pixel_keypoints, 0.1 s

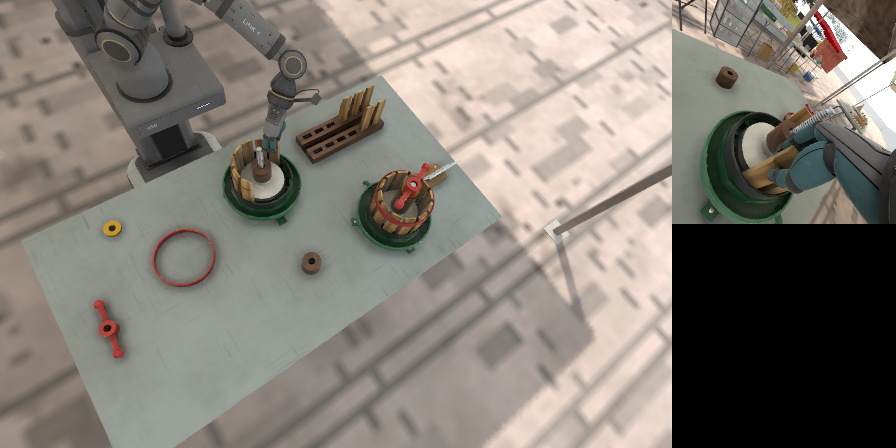R -163 -207 998, -15 40 90, -42 80 -43, 7, tips 13 30 104, 20 50 105, 5 50 105. Base. Camera 1775, 13 -38 -92

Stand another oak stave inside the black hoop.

R438341509439381507436389510t500501500i500500501m501500500 B500500500
